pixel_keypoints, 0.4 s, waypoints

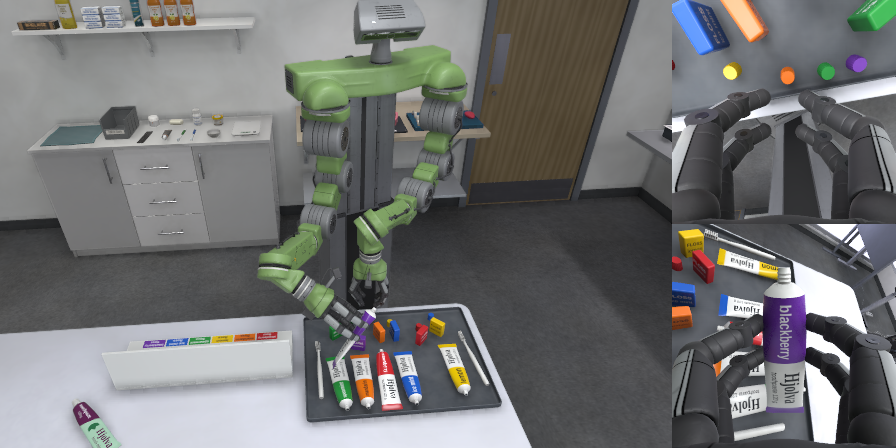R 55 253 1147, 81 59 5, 2 6 -100, 31, tips 18 -23 146, 18 24 146, -18 26 146, -18 -26 146. L 97 217 1363, 2 83 55, -99 -6 13, 24, tips 18 20 147, 18 -20 147, -18 -20 147, -18 20 147. Base. Camera 1005, -1 -84 -55

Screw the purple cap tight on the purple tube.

R449613504495640476491652492t500512496i500484495m500481494r500519494 L504570500496616501513620498t500500501i500500500m500500500r500500500
